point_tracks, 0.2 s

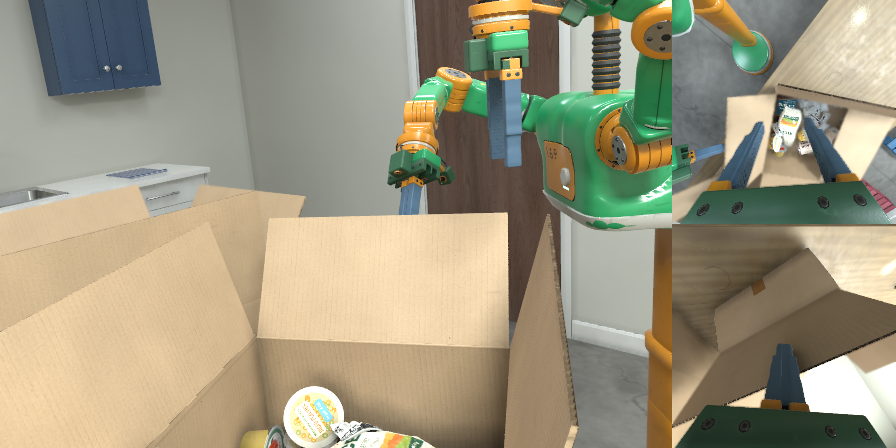R 107 19 930, -17 89 -43, 62 -25 -75, 0. L 203 -86 732, 10 97 24, 0 24 -97, 59. Camera 581, -10 -96 -24
0: (413.2, 168.9, 0.981)
1: (400.0, 236.9, 0.937)
2: (409.2, 233.9, 0.922)
10: (500.3, 48.6, 0.703)
11: (512.9, 156.0, 0.694)
12: (495.5, 147.6, 0.770)

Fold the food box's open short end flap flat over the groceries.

0: (414.7, 177.2, 0.935)
1: (395.5, 244.4, 0.880)
2: (405.6, 241.0, 0.866)
10: (500.7, 49.3, 0.700)
11: (509.8, 155.4, 0.706)
12: (498.8, 149.9, 0.754)
